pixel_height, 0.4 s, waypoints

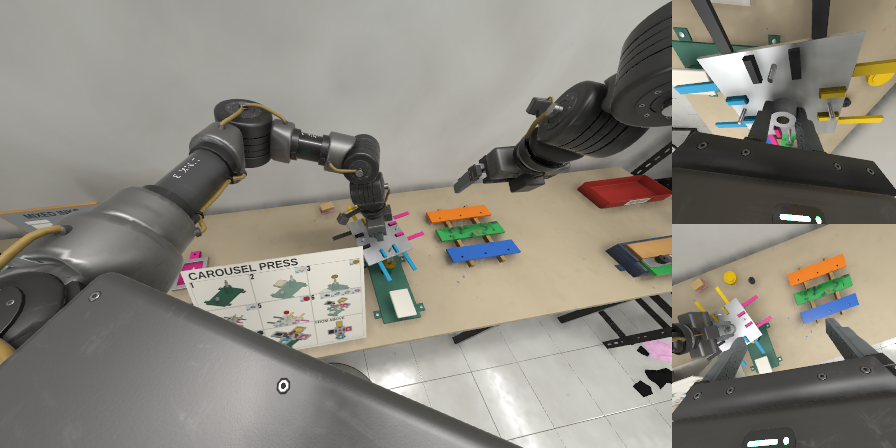R 323 322 360, 6 89 45, 100 -8 2, 110. L 133 557 407, 28 95 9, -2 -9 100, 31. Base. Head 20 52. Camera 726, 0 79 62, 100 0 0

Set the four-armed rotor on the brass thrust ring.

R487184404 L392248144489528494469 B500500500 E499500
